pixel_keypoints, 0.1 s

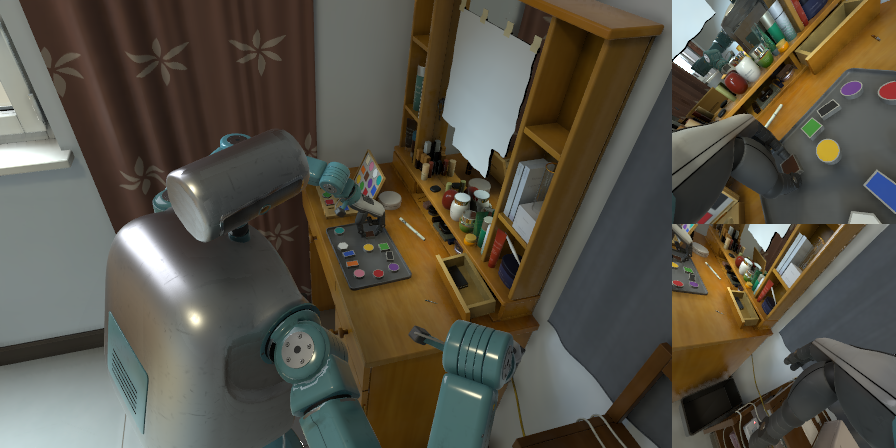R 239 254 716, 0 77 64, 76 -41 50, 96, tips 15 -12 123, 21 106 124, 4 106 125. L 101 26 1316, -1 77 64, -98 11 -14, 12, tips 15 -27 124, 16 -64 125, 6 -44 71. Base. Camera 877, 0 -77 -64

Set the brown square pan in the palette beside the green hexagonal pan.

L535456495530505496536505494t501489498i501510497m500500498 B500500500
